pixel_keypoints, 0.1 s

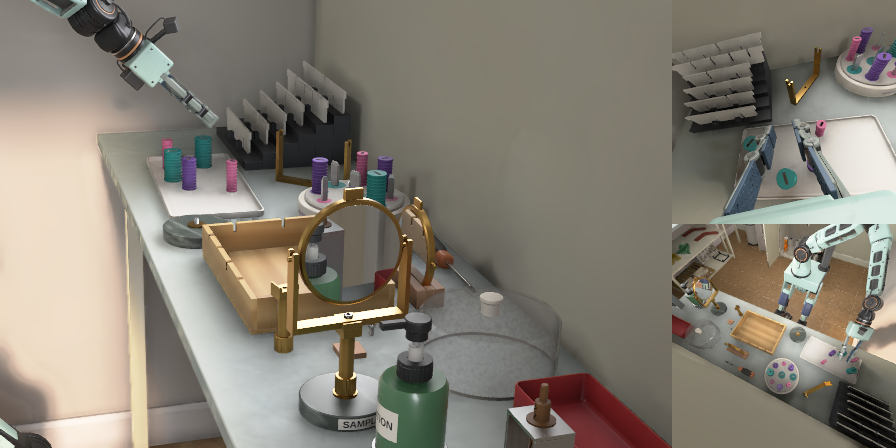R -248 -206 2093, 63 58 52, 41 32 -85, 31. Base. Camera 678, 3 -94 -35

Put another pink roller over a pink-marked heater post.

R305273516345330515352340516 B500500500
